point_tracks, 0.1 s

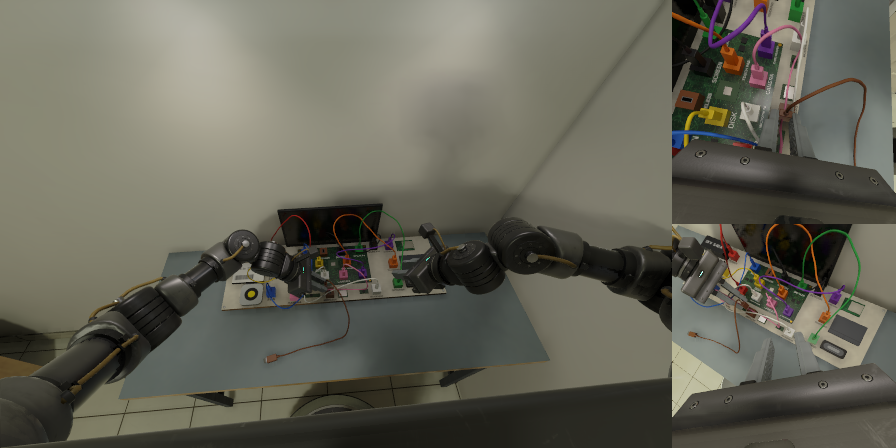R 164 112 677, -41 17 90, 71 -55 43, 29. L -41 182 821, 61 45 65, 7 79 -61, 16. Base. Head -5 52. Camera 826, 0 -62 -79
0: (437.6, 267.2, 0.570)
1: (395.2, 274.8, 0.667)
2: (407.4, 262.3, 0.688)
10: (292.7, 270.3, 0.743)
11: (321.4, 289.5, 0.810)
12: (320.9, 278.5, 0.832)
base: (0.000, 0.000, 0.000)
head: (-0.086, 0.906)

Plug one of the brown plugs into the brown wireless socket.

0: (437.6, 267.1, 0.570)
1: (395.2, 274.7, 0.667)
2: (407.4, 262.3, 0.688)
10: (294.0, 271.7, 0.744)
11: (322.4, 288.4, 0.816)
12: (322.1, 282.1, 0.829)
